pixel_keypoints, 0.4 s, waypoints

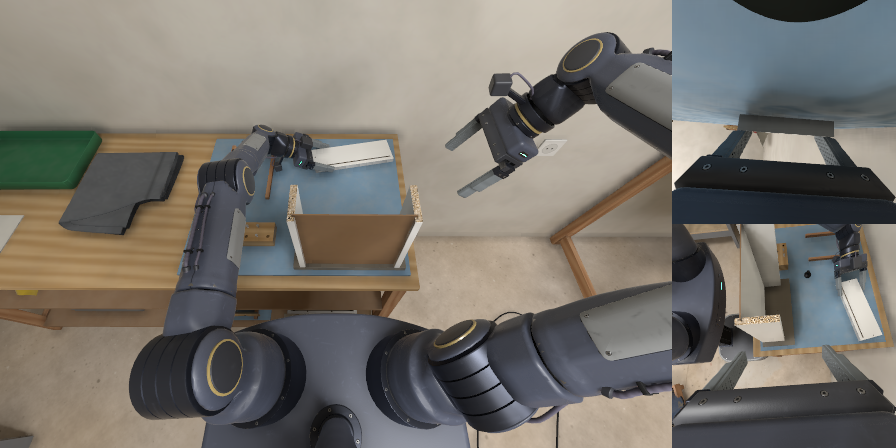R 238 -111 553, -50 43 75, 0 -87 50, 108. L -27 -222 957, 85 11 51, -18 -85 49, 90. Base. Head 0 60. Camera 743, 0 -50 -87

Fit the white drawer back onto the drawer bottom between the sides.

R681348501629453499614378500 L452371428484370432490404434 B500500500
